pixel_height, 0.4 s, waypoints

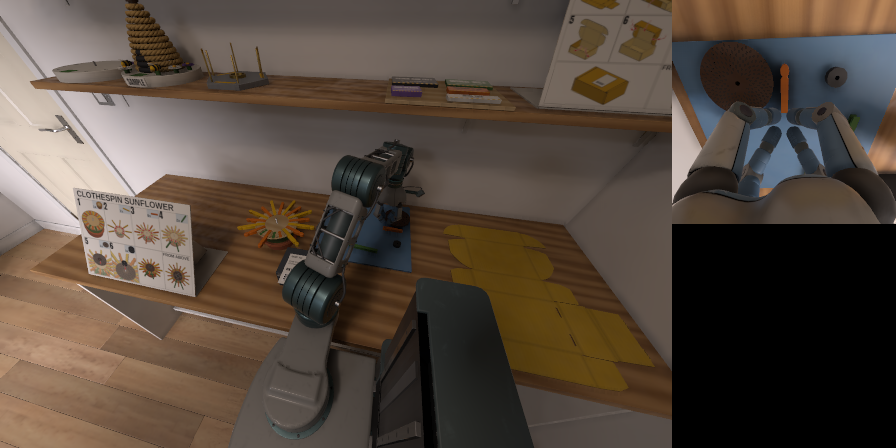R 201 599 658, 0 100 0, -86 0 -51, 18, tips 0 -18 158, 18 0 158, 0 19 157, -18 0 158. Base. Head -78 44. Camera 674, 0 69 72, 100 0 0

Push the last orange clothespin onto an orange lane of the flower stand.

R384223038500501500501t500500500i500500500m500500500r500500500 B500500500 E500500
